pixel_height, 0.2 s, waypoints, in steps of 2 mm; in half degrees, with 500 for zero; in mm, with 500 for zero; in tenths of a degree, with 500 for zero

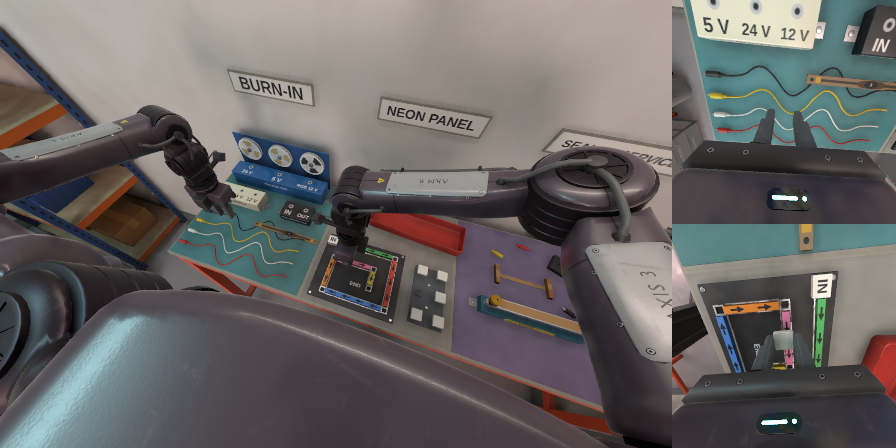R 35 596 272, 0 100 -1, 32 1 95, 27. L -334 553 395, 0 100 0, 95 0 -32, 26. Base. Camera 1475, 0 84 54, 100 0 0

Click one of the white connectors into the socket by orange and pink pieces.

R336250440500501499490 L225212462499500501500 B500500500
